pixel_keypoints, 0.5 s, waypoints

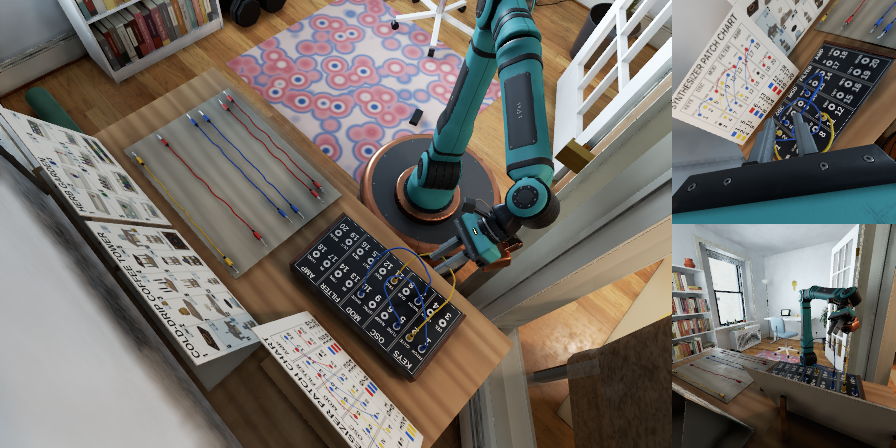R 226 83 903, -71 55 44, -14 -72 68, 25. Base. Camera 1113, 6 -44 -89

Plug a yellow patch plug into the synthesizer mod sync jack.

R546501473517550524524528520 B500500500
